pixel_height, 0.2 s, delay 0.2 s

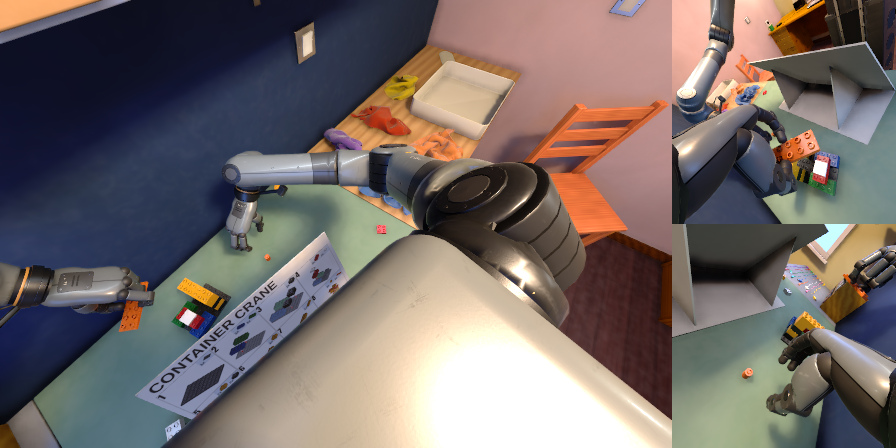R -248 644 334, -2 100 0, -44 -1 -90, 50, tips 17 13 124, 27 80 125, 6 80 125, -13 40 66. L -415 515 113, 1 100 -1, -94 0 -34, 14, tips 17 -25 108, 26 -66 109, 6 -44 66, -13 -41 58. Base. Camera 737, 0 86 51, 100 0 0

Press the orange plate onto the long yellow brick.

R252236093500500500501t500500500i500500500m500500500r500500500 L172279199500536500486t501498499i500504498m500500500r500500500 B500500500
